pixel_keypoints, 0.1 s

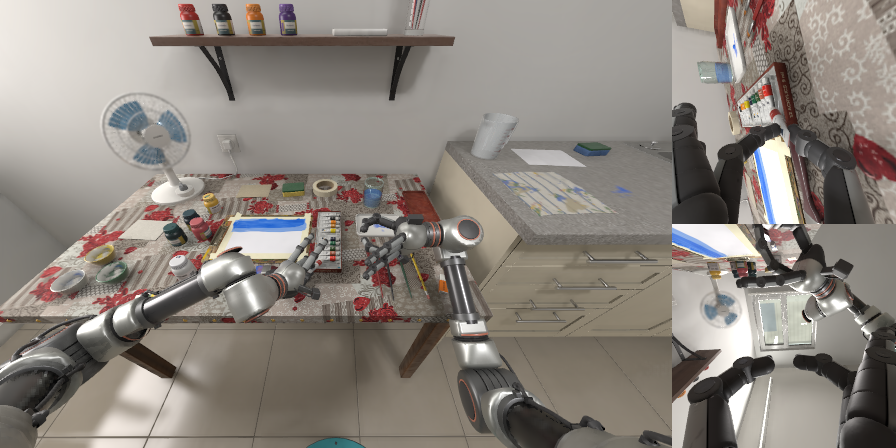R 59 25 527, -100 0 0, 0 68 -73, 19, tips 0 -19 129, 23 98 133, 0 17 131, -23 98 133. L -75 133 651, 40 -5 91, -28 94 18, 5, tips 0 11 144, 23 -96 134, 0 -11 146, -23 -96 134. Base. Head 0 42. Camera 570, 0 -74 -67

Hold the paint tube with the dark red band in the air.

R574514500523508495524521505t500500500i500505495m500499500r500505495 L449584500472570499475563502t500490496i500507505m500516493r500507505 E499500
